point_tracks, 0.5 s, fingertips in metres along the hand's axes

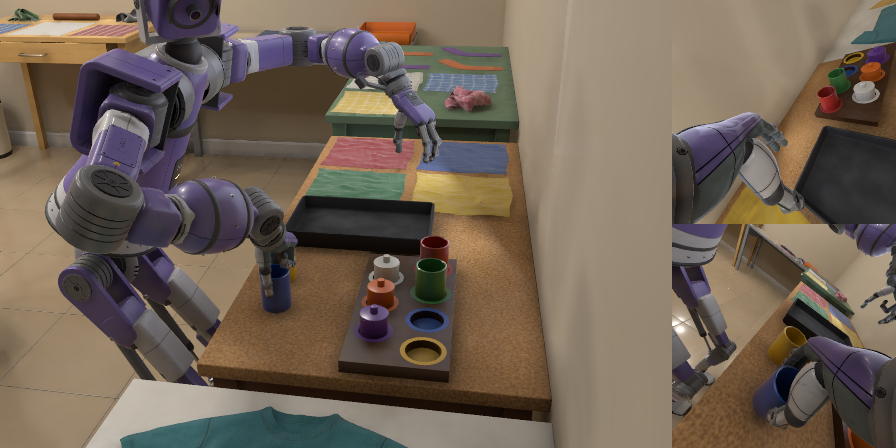R -118 111 1342, 3 90 43, 22 -43 88, 51, tips 15 13 124, 24 78 125, 6 79 125, -10 41 58. L 178 -165 1603, 2 90 44, -71 -30 64, 72, tips 15 -3 124, 24 -90 126, 6 -90 126, -10 -40 66. Base. Camera 1541, -2 -90 -44
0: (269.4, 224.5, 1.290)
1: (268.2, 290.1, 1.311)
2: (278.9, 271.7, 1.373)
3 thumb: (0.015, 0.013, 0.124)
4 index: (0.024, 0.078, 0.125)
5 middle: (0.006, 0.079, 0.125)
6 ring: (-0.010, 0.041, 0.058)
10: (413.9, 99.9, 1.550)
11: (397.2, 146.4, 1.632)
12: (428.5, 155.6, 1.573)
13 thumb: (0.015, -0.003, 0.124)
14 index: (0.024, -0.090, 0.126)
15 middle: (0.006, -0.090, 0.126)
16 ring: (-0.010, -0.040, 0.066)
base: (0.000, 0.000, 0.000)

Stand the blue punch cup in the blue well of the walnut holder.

0: (279.4, 207.5, 1.262)
1: (277.8, 272.7, 1.290)
2: (288.9, 258.7, 1.338)
3 thumb: (0.016, 0.030, 0.122)
4 index: (0.023, 0.070, 0.124)
5 middle: (0.006, 0.071, 0.123)
6 ring: (-0.010, 0.042, 0.056)
10: (414.0, 99.8, 1.550)
11: (397.3, 146.3, 1.632)
12: (428.7, 155.6, 1.573)
13 thumb: (0.016, -0.003, 0.124)
14 index: (0.024, -0.091, 0.126)
15 middle: (0.006, -0.091, 0.126)
